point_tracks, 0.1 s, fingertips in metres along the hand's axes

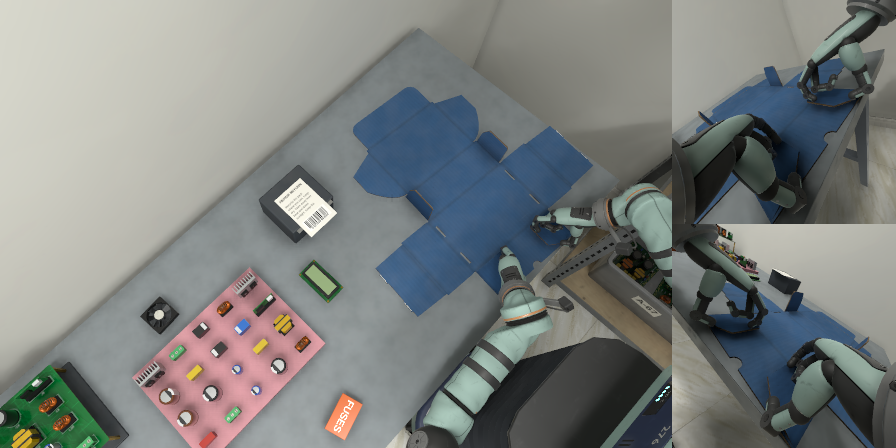R 466 32 1134, -21 57 79, -88 -46 10, 30, tips 13 10 91, 13 69 92, 5 37 62. L 379 103 1111, 32 17 93, 29 92 -26, 30, tips 12 -10 91, 13 -68 92, 6 -36 62. Base. Camera 1096, 0 -33 -94
0: (579.7, 204.6, 1.039)
1: (558.1, 242.8, 1.132)
2: (536.9, 232.1, 1.137)
3 thumb: (0.013, 0.010, 0.091)
4 index: (0.013, 0.069, 0.092)
5 middle: (0.005, 0.037, 0.062)
10: (511.4, 266.1, 0.999)
11: (515.8, 282.0, 1.105)
12: (506.9, 260.1, 1.118)
13 thumb: (0.012, -0.010, 0.091)
14 index: (0.013, -0.068, 0.092)
15 middle: (0.006, -0.036, 0.062)
base: (0.000, 0.000, 0.000)

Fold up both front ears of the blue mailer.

0: (579.7, 204.6, 1.039)
1: (558.1, 242.9, 1.132)
2: (536.9, 232.1, 1.137)
4 index: (0.013, 0.068, 0.092)
5 middle: (0.005, 0.036, 0.062)
10: (511.3, 266.2, 0.999)
11: (515.7, 282.1, 1.105)
12: (506.9, 260.2, 1.118)
14 index: (0.012, -0.068, 0.092)
